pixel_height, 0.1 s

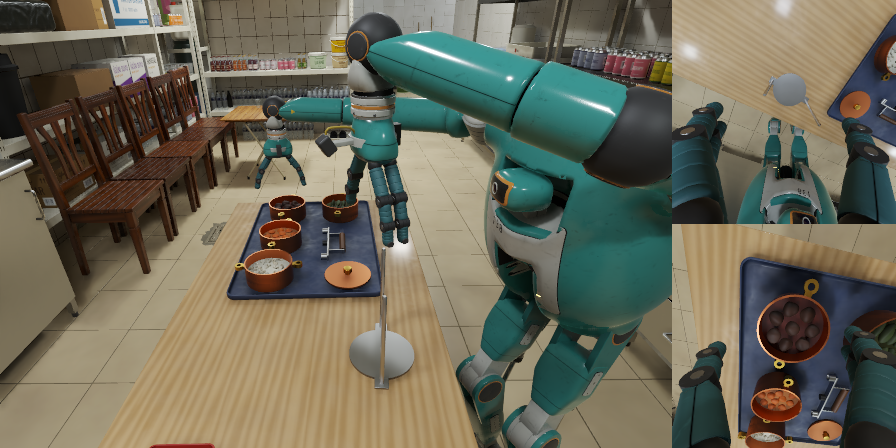R -193 465 1208, -1 100 0, 97 1 23, 126, tips 0 -75 146, 12 74 147, -12 74 147. L 46 264 544, 0 100 0, -38 0 92, 126, tips 0 75 145, 12 -74 147, -12 -74 147. Base. Camera 593, -1 46 89, 100 3 0

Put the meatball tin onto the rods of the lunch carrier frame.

R283185116500499500500t500500500i500500500m500500500 L370212329 B500500500
